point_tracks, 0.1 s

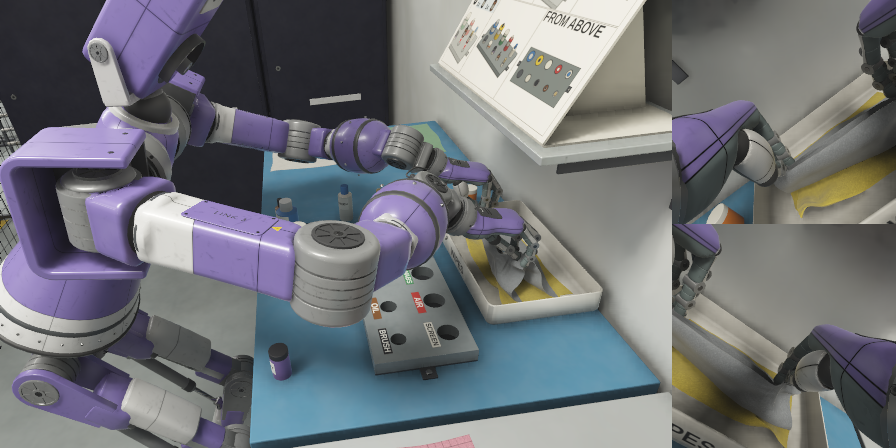R 309 61 864, 39 76 51, 91 -40 -11, 0, tips 9 63 118, 22 55 124, 4 75 124, -13 65 122. L 305 -26 1001, 40 78 48, -92 34 21, 0, tips 7 -46 121, 19 -47 125, 4 -61 124, -12 -51 122. Base. Camera 597, -8 -85 -52
0: (491.2, 204.5, 0.803)
1: (501.0, 258.8, 0.865)
2: (511.6, 254.5, 0.863)
3: (0.009, 0.063, 0.118)
4: (0.022, 0.055, 0.124)
5: (0.004, 0.075, 0.124)
6: (-0.013, 0.065, 0.122)
10: (465.6, 162.2, 0.943)
11: (476.5, 212.1, 1.003)
12: (485.9, 208.7, 0.998)
13: (0.007, -0.046, 0.121)
14: (0.019, -0.047, 0.125)
15: (0.004, -0.061, 0.124)
16: (-0.012, -0.051, 0.122)
base: (0.000, 0.000, 0.000)

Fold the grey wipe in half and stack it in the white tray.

0: (494.3, 198.2, 0.797)
1: (504.0, 253.3, 0.860)
2: (514.6, 248.9, 0.858)
3: (0.018, 0.075, 0.112)
4: (0.021, 0.045, 0.120)
5: (0.004, 0.072, 0.124)
10: (468.4, 156.2, 0.937)
11: (479.3, 206.8, 0.997)
12: (488.7, 203.4, 0.992)
13: (0.017, -0.059, 0.115)
14: (0.019, -0.034, 0.119)
15: (0.004, -0.061, 0.123)
16: (-0.012, -0.050, 0.122)
